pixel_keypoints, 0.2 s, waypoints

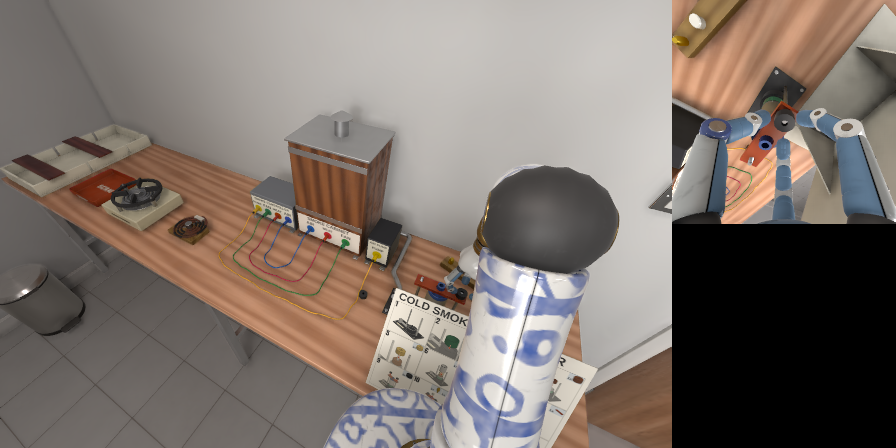R 326 164 719, 0 71 70, -41 64 -65, 35, tips 0 -26 147, 22 12 146, -23 12 146. Base. Camera 1609, 0 -73 -69

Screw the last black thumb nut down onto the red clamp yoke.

R642537474625566486623597480t500496500i503502500m497502500 B500500500
